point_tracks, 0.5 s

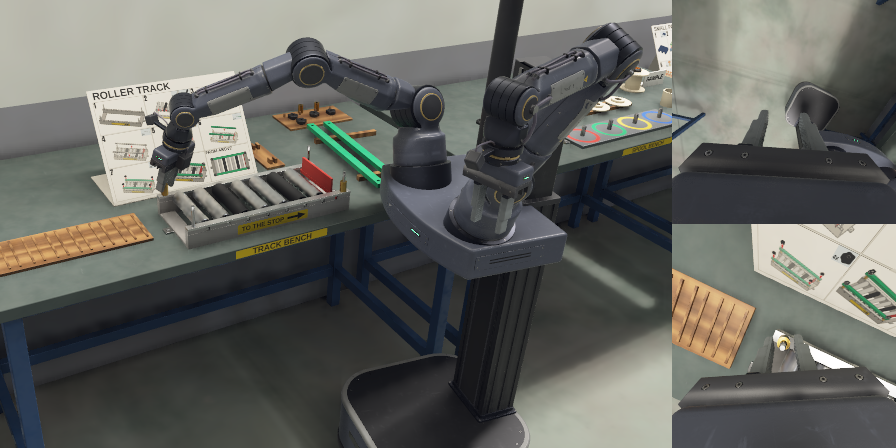R -431 -101 1943, -33 74 59, 46 -42 78, 28. L 271 -7 1364, -6 87 50, -68 -40 62, 43. Base. Camera 981, 6 -87 -49
0: (174.1, 144.8, 1.873)
1: (158.2, 186.4, 1.924)
2: (170.2, 179.3, 1.962)
10: (499.1, 157.7, 1.304)
11: (473.7, 212.2, 1.383)
12: (502.3, 226.4, 1.344)
base: (0.000, 0.000, 0.000)

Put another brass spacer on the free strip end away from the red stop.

0: (177.3, 118.6, 1.851)
1: (161.2, 161.4, 1.902)
2: (173.3, 154.7, 1.940)
10: (499.0, 157.7, 1.304)
11: (473.7, 212.3, 1.383)
12: (502.2, 226.4, 1.344)
